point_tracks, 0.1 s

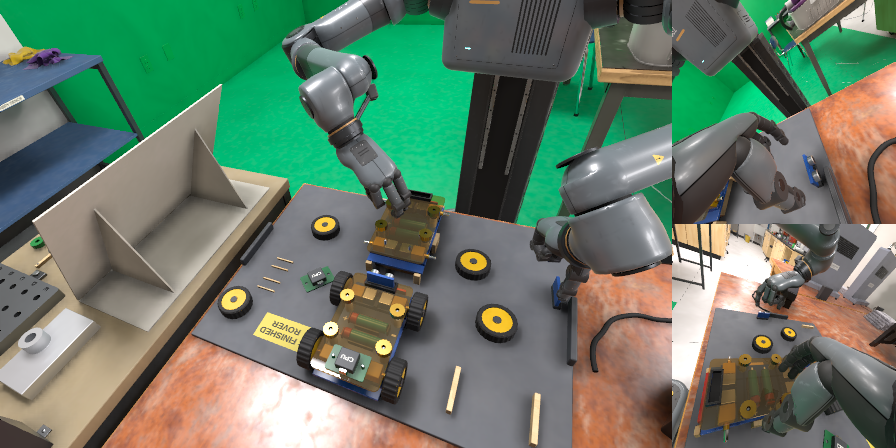R 100 -51 709, 28 59 75, 50 58 -65, 62, tips 17 3 124, 27 81 125, 6 81 125, -13 40 67. L 357 74 597, 13 69 71, -15 72 -68, 45, tips 17 -4 123, 27 -88 125, 6 -44 75, -13 -40 66. Camera 595, -12 -71 -69
0: (374.4, 149.9, 0.619)
1: (375.0, 185.5, 0.736)
2: (400.2, 208.1, 0.683)
3: (0.017, 0.003, 0.124)
4: (0.027, 0.081, 0.125)
5: (0.006, 0.081, 0.125)
6: (-0.013, 0.040, 0.067)
10: (581.9, 216.1, 0.512)
11: (561.4, 285.4, 0.575)
12: (551.0, 253.0, 0.619)
13: (0.017, -0.004, 0.123)
14: (0.027, -0.088, 0.125)
15: (0.006, -0.044, 0.075)
16: (-0.013, -0.040, 0.066)

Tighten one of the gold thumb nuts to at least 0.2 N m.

0: (381.6, 146.1, 0.622)
1: (372.6, 187.4, 0.732)
2: (403.9, 199.1, 0.698)
3: (0.017, 0.013, 0.124)
4: (0.026, 0.078, 0.125)
5: (0.006, 0.078, 0.125)
10: (581.9, 216.3, 0.512)
11: (561.4, 285.4, 0.575)
12: (551.1, 253.2, 0.619)
15: (0.006, -0.043, 0.075)
